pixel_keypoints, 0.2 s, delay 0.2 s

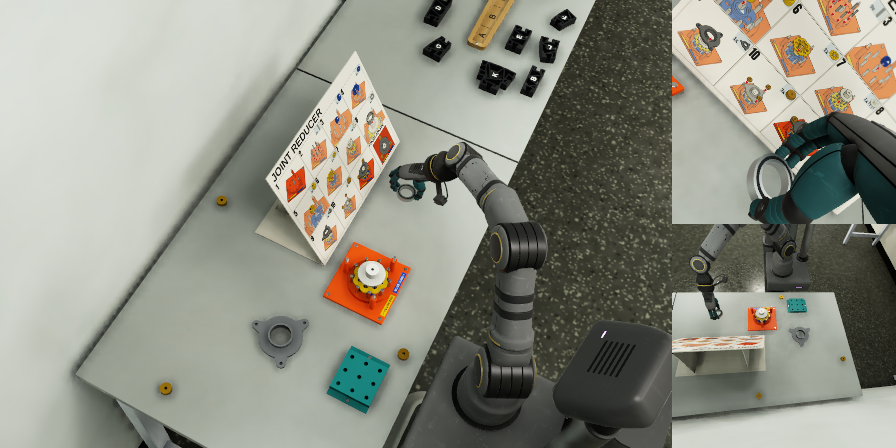R 168 -78 1798, -4 51 86, -88 -43 21, 42, tips 13 11 105, 18 66 105, 4 66 105. Base. Camera 1598, 4 -50 -86

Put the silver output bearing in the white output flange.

R567405496570454497552442495t501507499i500496500m500498499 B500500500
